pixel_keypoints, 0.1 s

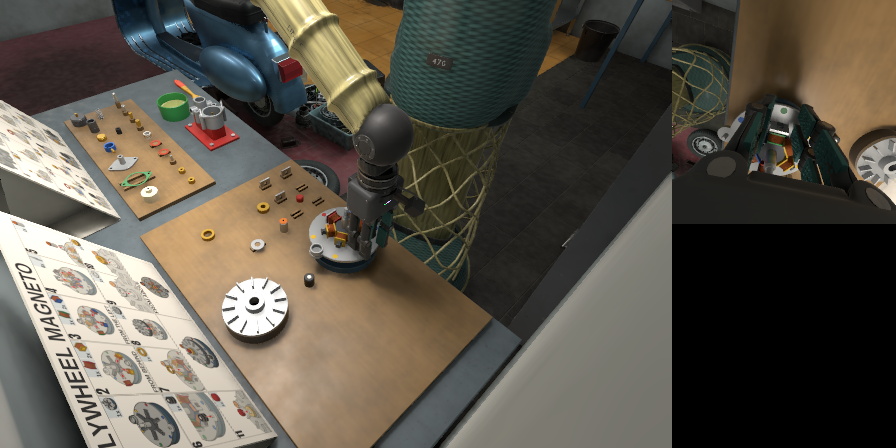R 60 29 739, -3 67 74, -74 48 -47, 32. Base. Camera 655, 3 -67 -74

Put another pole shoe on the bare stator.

R541422454543488460523510459 B500500500
